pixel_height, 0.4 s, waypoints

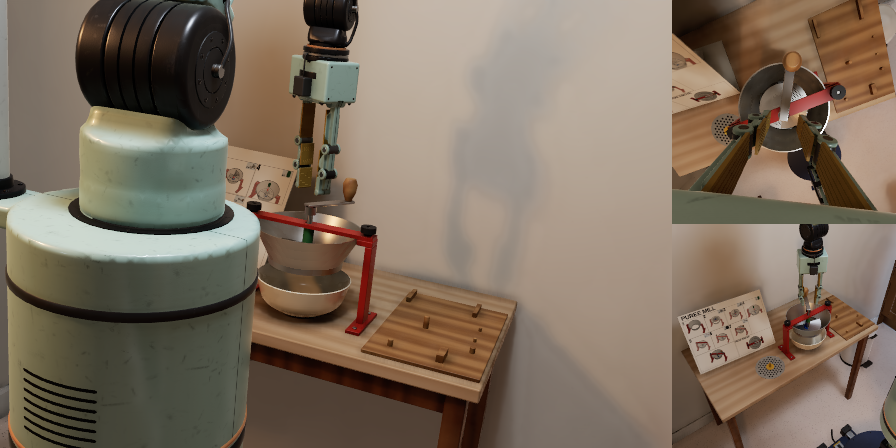R -9 345 1486, 0 100 1, 64 0 -77, 50. Camera 623, 3 28 96, 99 -11 0

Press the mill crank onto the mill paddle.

R312189255499501500461
